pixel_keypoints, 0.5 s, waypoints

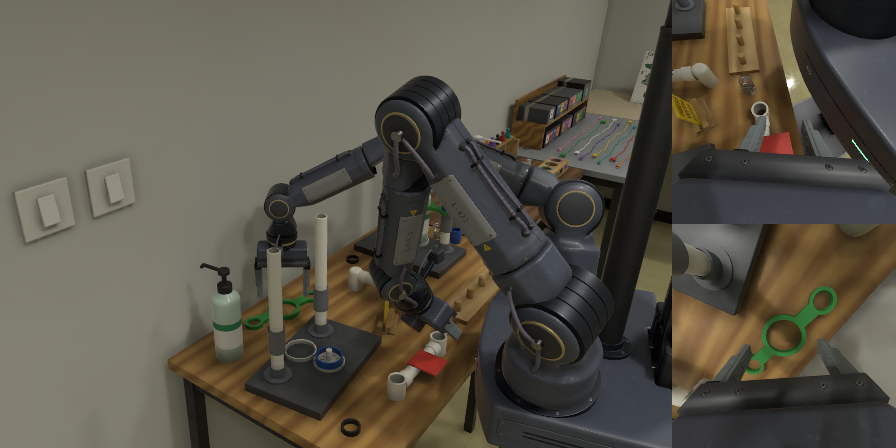R -123 155 1391, -2 91 42, -100 1 -6, 94. L 210 200 1168, 51 50 70, 63 33 -70, 50. Base. Camera 791, 1 -90 -43

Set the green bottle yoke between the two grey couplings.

R445546508 L580612500 B500500500
